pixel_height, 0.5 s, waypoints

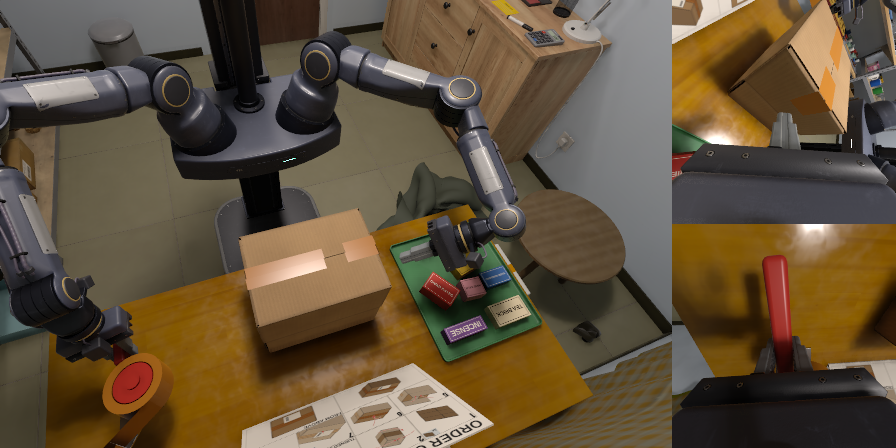R -380 793 159, 18 97 -17, 89 -9 45, 22. L 210 725 365, -82 56 -9, -51 -66 54, 0. Base. Camera 918, 6 85 52, 100 -7 0

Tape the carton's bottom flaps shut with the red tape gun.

R115351052518493522478 L400254169460513512500 B500500500
